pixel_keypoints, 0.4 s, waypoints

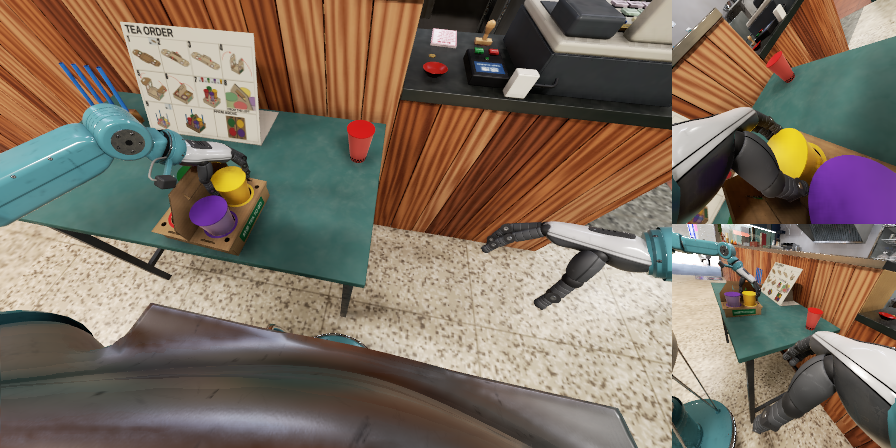R 297 80 371, -47 65 60, -48 -76 45, 91, tips 15 -7 124, 21 100 125, 4 100 125. L -263 -103 557, -1 50 86, -67 64 -38, 69, tips 15 -6 124, 22 -89 125, 4 -90 125. Base. Camera 532, 0 -51 -86

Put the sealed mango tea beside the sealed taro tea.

R761501499708618496650529502t500500500i500500500m500500500 L371381507381451511406426500t503470497i498523499m501509499 B500500500
